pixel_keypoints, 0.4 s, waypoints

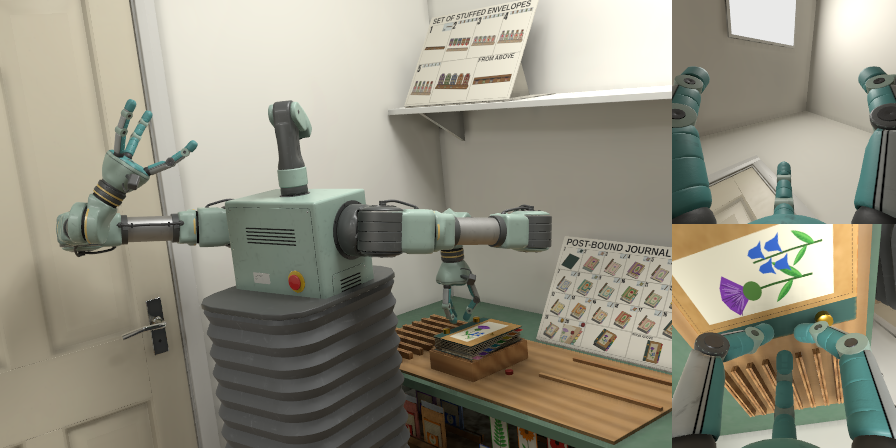R 317 239 2054, 11 98 17, -98 8 18, 24, tips 0 -20 146, 17 10 146, -17 11 147. L -354 -198 1556, 55 -83 1, 83 55 2, 142, tips 0 82 147, 71 -41 147, -71 -41 147. Base. Camera 756, -11 -98 -17

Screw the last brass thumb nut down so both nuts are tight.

R605576488613639496603646481i500500500m500500500 B500500500
